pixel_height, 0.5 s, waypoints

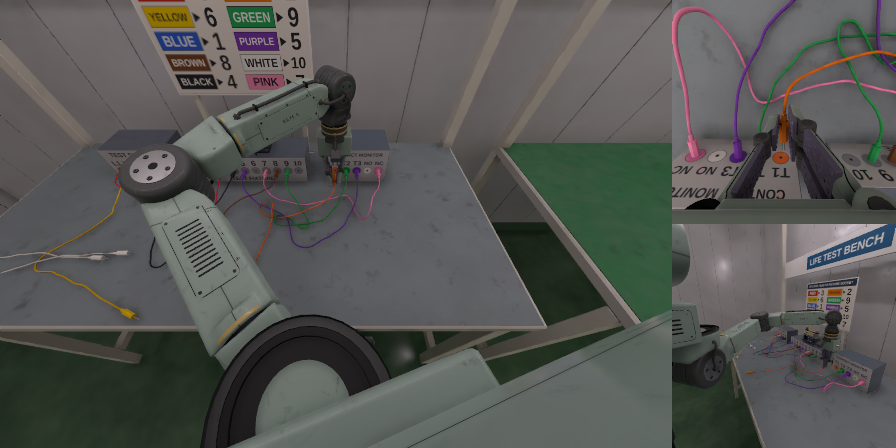R -5 441 519, -1 100 0, -100 -1 -4, 11. Base. Head -18 52. Camera 524, 0 79 62, 100 0 0

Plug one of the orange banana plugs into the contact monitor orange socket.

R334176062501504500489 B500500500
